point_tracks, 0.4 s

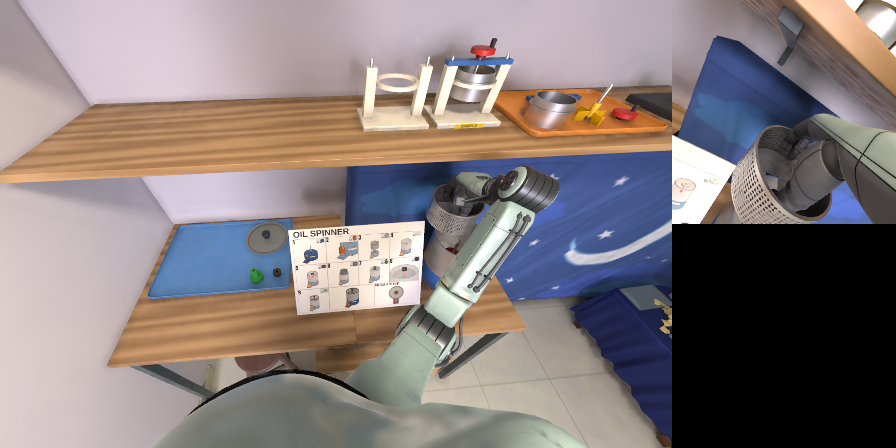R 339 -44 716, 1 54 84, 7 -84 53, 67, tips 20 21 149, 30 112 150, 8 102 151, -13 48 80. Base. Head -30 47. Camera 1628, 0 -68 -73
0: (472.6, 178.8, 0.615)
1: (456.2, 220.2, 0.693)
2: (450.7, 195.5, 0.740)
3: (0.020, 0.021, 0.149)
4: (0.030, 0.112, 0.150)
5: (0.008, 0.102, 0.151)
6: (-0.013, 0.048, 0.080)
base: (0.000, 0.000, 0.000)
head: (-0.527, 0.823)

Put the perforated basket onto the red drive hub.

0: (488.0, 195.6, 0.643)
1: (473.9, 241.4, 0.706)
2: (463.0, 203.4, 0.780)
3: (0.023, -0.011, 0.144)
5: (0.005, 0.143, 0.142)
6: (-0.013, 0.048, 0.079)
